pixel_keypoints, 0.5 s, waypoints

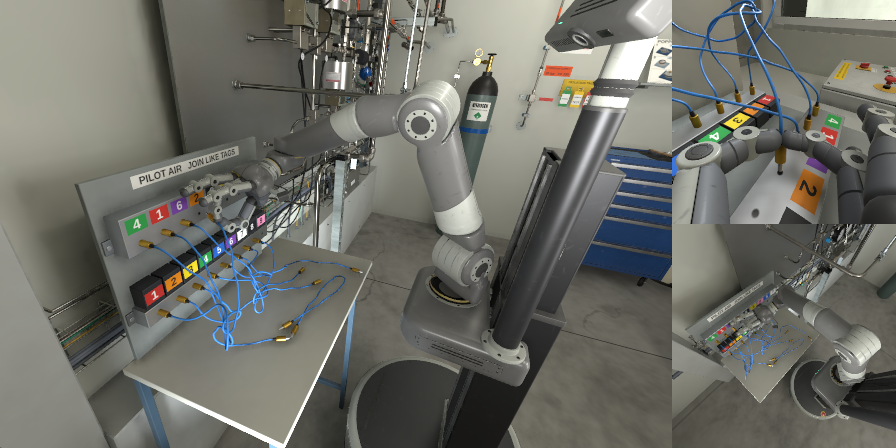R -278 -7 706, -54 71 -46, -11 -60 -79, 0, tips 0 -15 158, 30 94 177, 0 7 160, -30 93 177. Camera 1353, 6 -89 -45

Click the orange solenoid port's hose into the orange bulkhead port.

R409446501376500504371490496t500504498i500500500m500494497r500501500
